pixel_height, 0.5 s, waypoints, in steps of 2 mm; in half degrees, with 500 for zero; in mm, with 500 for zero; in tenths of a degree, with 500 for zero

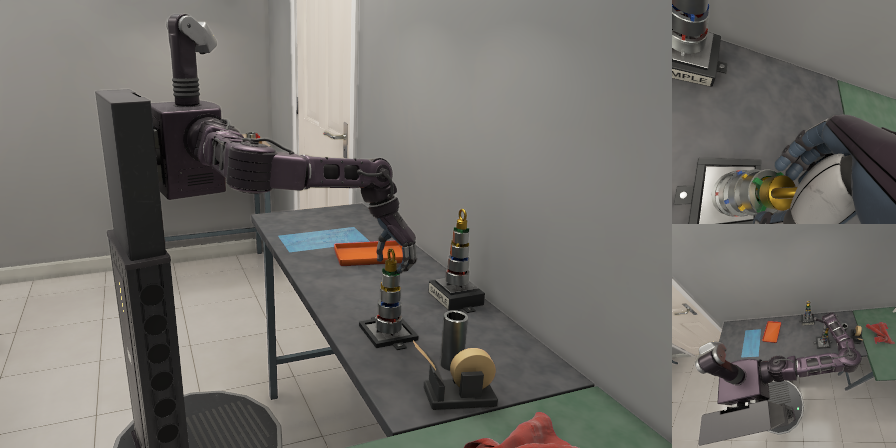R 125 500 1150, -27 96 8, 92 28 -28, 37, tips 12 14 104, 17 64 105, 3 64 105, -10 64 102, -23 66 92. Base. Camera 1478, 0 34 94, 100 -1 0

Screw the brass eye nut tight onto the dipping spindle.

R390259490500381499487t500510500i500495500m500495500r500495500l500490500 B500500500
